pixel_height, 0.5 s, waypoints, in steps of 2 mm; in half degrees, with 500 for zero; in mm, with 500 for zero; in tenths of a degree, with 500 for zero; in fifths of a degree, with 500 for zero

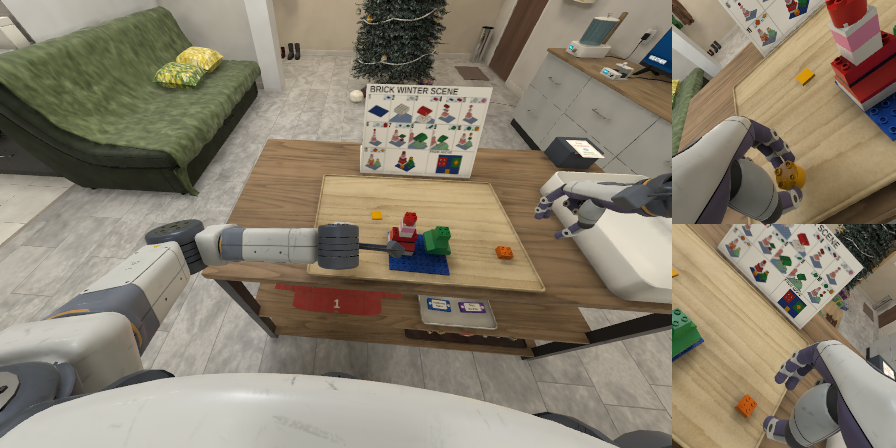R 466 375 303, 0 100 0, -8 0 100, 38, tips 15 20 125, 24 73 126, 6 74 125, -10 40 66, -21 39 60. L 27 511 309, 0 100 0, -9 0 -100, 25, tips 15 -26 124, 24 -67 125, 6 -66 125, -10 -40 60, -21 -40 54. Base. Head 5 51. Camera 1364, 0 78 63, 100 0 0

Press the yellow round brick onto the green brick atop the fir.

R552222495500500500501t500500500i500500500m500500500r500500500l500500500 L345249434500500500485t501488497i499507498m500506498r499498497l500499498 B500500500
